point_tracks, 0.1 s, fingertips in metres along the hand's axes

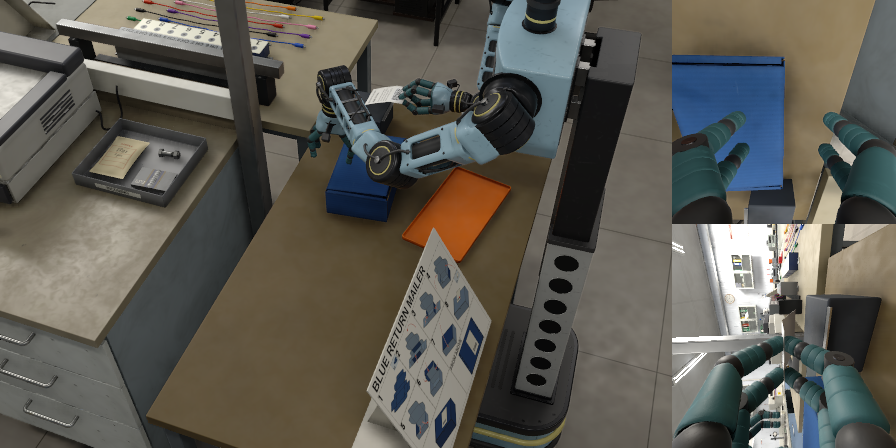R 191 -357 2201, -92 -18 34, 12 71 69, 0, tips 19 -5 130, 19 5 130, -19 5 130, -19 -5 130. L -7 -185 2031, -2 68 73, -97 -19 16, 75, tips 19 46 131, 19 -45 131, -19 -45 131, -19 46 131. Base. Camera 1491, -4 -69 -72
0: (446.4, 99.3, 2.160)
1: (404.0, 91.0, 2.194)
2: (404.5, 97.0, 2.208)
3 thumb: (0.019, -0.005, 0.130)
4 index: (0.019, 0.005, 0.130)
5 middle: (-0.019, 0.005, 0.130)
6 ring: (-0.019, -0.005, 0.130)
10: (333.0, 113.9, 1.943)
11: (314.3, 147.2, 2.039)
12: (350.5, 153.9, 2.024)
13 thumb: (0.019, 0.046, 0.131)
14 index: (0.019, -0.045, 0.131)
15 middle: (-0.019, -0.045, 0.131)
16 ring: (-0.019, 0.046, 0.131)
base: (0.000, 0.000, 0.000)

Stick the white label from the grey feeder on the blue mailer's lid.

0: (444.6, 100.0, 2.137)
1: (401.6, 93.1, 2.172)
2: (402.2, 99.0, 2.186)
3 thumb: (0.019, 0.014, 0.119)
4 index: (0.019, -0.023, 0.112)
5 middle: (-0.019, -0.020, 0.113)
6 ring: (-0.019, 0.021, 0.112)
10: (332.7, 110.3, 1.950)
11: (314.0, 143.7, 2.046)
12: (350.2, 150.3, 2.031)
14 index: (0.019, -0.046, 0.131)
15 middle: (-0.019, -0.046, 0.131)
